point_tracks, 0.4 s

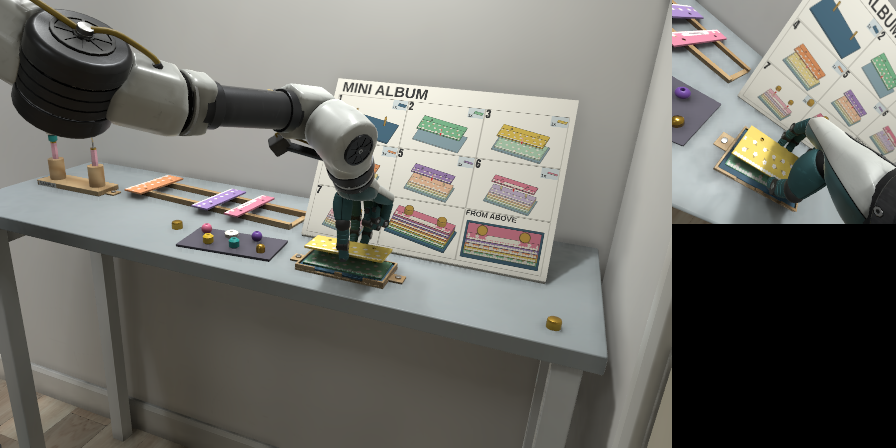R 26 34 884, -4 93 36, 38 -32 87, 47, tips 16 15 124, 24 77 126, 6 77 125, -10 43 56, -22 42 51. Base. Camera 390, 4 -93 -36
0: (355.8, 170.7, 0.840)
1: (343.5, 252.0, 0.855)
2: (358.7, 237.0, 0.913)
3: (0.016, 0.015, 0.124)
4: (0.024, 0.077, 0.126)
5: (0.006, 0.077, 0.125)
6: (-0.010, 0.043, 0.056)
7: (-0.022, 0.042, 0.051)
base: (0.000, 0.000, 0.000)

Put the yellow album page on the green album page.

0: (356.2, 175.4, 0.842)
1: (345.6, 254.6, 0.863)
2: (357.5, 242.7, 0.908)
3: (0.016, 0.030, 0.122)
4: (0.023, 0.069, 0.125)
5: (0.006, 0.069, 0.123)
6: (-0.010, 0.042, 0.056)
7: (-0.021, 0.041, 0.051)
base: (0.000, 0.000, -0.001)
